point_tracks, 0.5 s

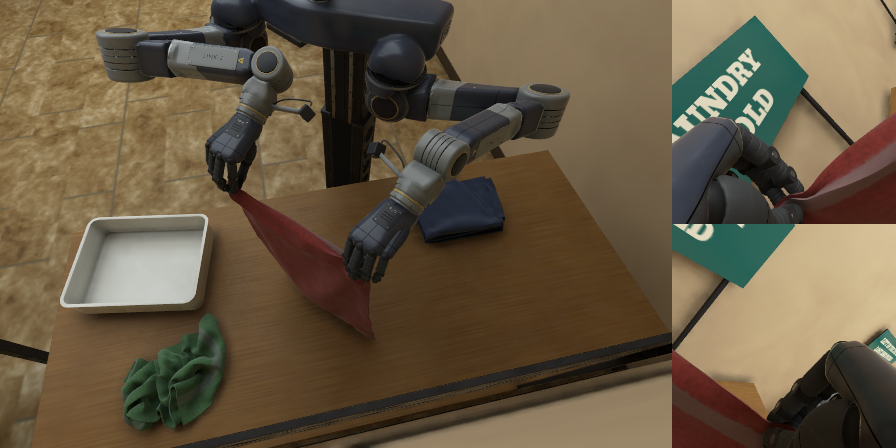R -205 -75 719, -24 75 61, -43 48 -76, 1, tips 15 36 125, 19 52 126, 3 53 125, -13 47 121, -28 49 109. L 35 76 630, -23 75 62, 66 -35 67, 2, tips 14 -37 124, 23 -54 126, 4 -54 126, -13 -47 122, -28 -49 109. Base. Camera 1079, -1 -50 -86
0: (237.5, 131.4, 0.646)
1: (236.6, 183.6, 0.727)
2: (230.0, 187.8, 0.712)
3: (0.015, 0.036, 0.125)
4: (0.019, 0.052, 0.126)
5: (0.003, 0.053, 0.125)
6: (-0.013, 0.047, 0.121)
7: (-0.028, 0.049, 0.109)
10: (375.7, 213.7, 0.556)
11: (358.9, 263.4, 0.638)
12: (351.2, 268.6, 0.623)
13: (0.014, -0.037, 0.124)
14: (0.023, -0.054, 0.126)
15: (0.004, -0.054, 0.126)
16: (-0.013, -0.047, 0.122)
17: (-0.028, -0.049, 0.109)
base: (0.000, 0.000, 0.000)

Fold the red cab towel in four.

0: (231.6, 114.0, 0.611)
1: (231.2, 171.0, 0.692)
2: (224.3, 174.9, 0.677)
3: (0.017, 0.062, 0.114)
4: (0.020, 0.037, 0.120)
5: (0.004, 0.046, 0.122)
10: (378.2, 199.0, 0.521)
11: (359.7, 253.8, 0.602)
12: (352.3, 258.7, 0.588)
13: (0.017, -0.060, 0.115)
14: (0.020, -0.040, 0.120)
15: (0.004, -0.045, 0.122)
17: (-0.028, -0.050, 0.109)
